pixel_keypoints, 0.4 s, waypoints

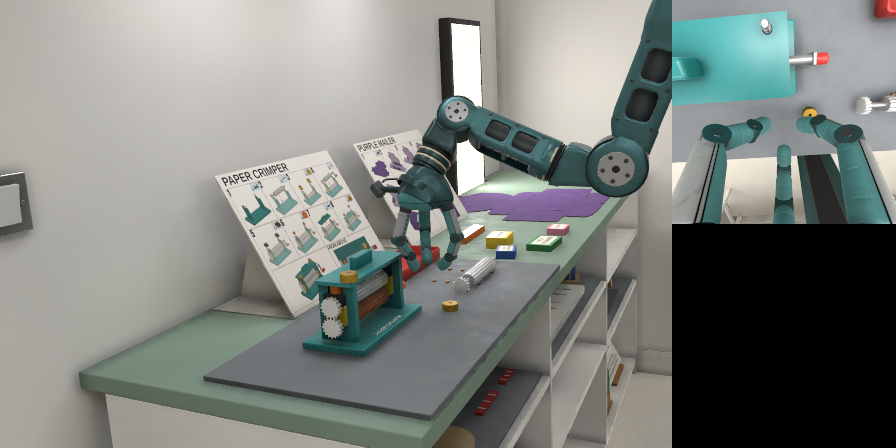R 156 61 1212, 7 98 20, 89 -15 43, 35, tips 0 -26 152, 22 13 152, -22 13 153. Base. Camera 1277, -7 -98 -19

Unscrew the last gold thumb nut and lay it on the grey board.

R517422399506540406538535397i500500500m500500500
